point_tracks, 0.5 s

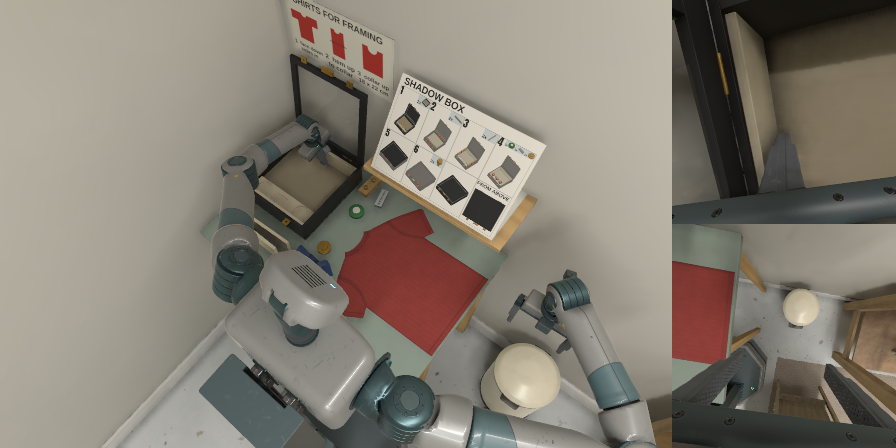R 522 283 1271, 9 50 86, 78 51 -37, 128. L -49 -248 1919, 21 34 92, -61 78 -15, 0. Base. Camera 1565, -9 -49 -87
0: (548.0, 316.1, 1.167)
1: (508.9, 314.8, 1.298)
2: (561.5, 348.4, 1.243)
10: (315.1, 145.4, 1.809)
11: (321.0, 162.2, 1.918)
12: (324.1, 158.3, 1.921)
base: (0.000, 0.000, 0.000)

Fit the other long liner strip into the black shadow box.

0: (548.1, 316.1, 1.167)
1: (509.1, 314.8, 1.298)
2: (561.6, 348.4, 1.243)
10: (306.8, 141.6, 1.753)
11: (312.3, 160.5, 1.860)
12: (318.0, 153.6, 1.865)
